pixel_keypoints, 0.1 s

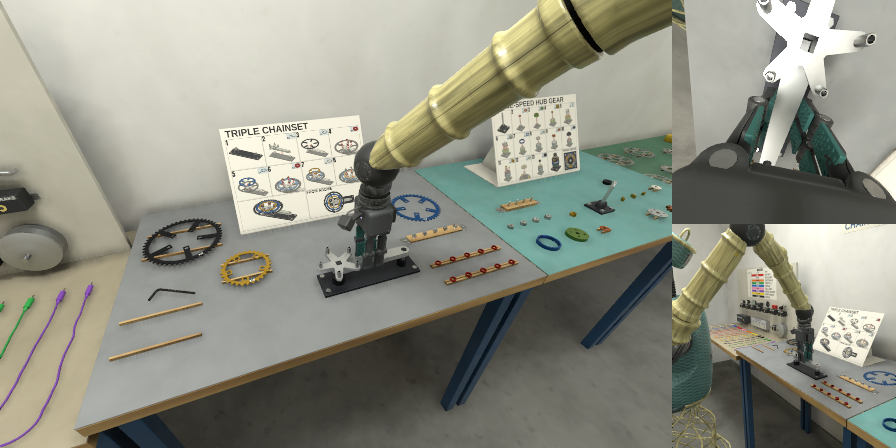R 78 73 688, 1 80 60, -33 -56 76, 29. Base. Camera 1383, 0 -81 -59

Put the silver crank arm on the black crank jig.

R535484503533550519530542487
